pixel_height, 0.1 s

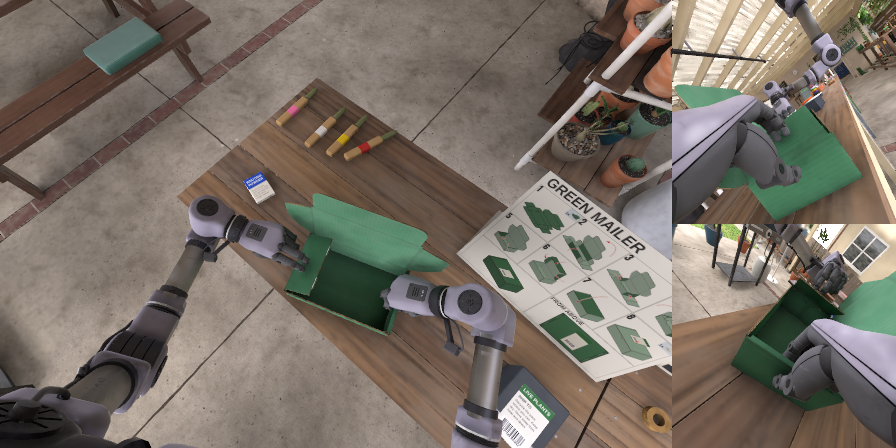R 141 762 85, -8 100 -1, -93 -7 36, 4, tips 15 36 124, 21 54 126, 5 55 125, -12 43 55, -28 40 51. L -101 718 179, 60 77 -23, -71 64 28, 46, tips 15 -16 124, 23 -76 125, 5 -77 125, -11 -40 66, -27 -37 59. Base. Camera 811, 0 93 36, 100 0 0

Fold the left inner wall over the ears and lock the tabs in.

R394305047500500500496t504527488i498485494m500489495r500500501l500500500 L298266085503500508502t500499500i500498501m500499500r500500500l500499500 B500500500
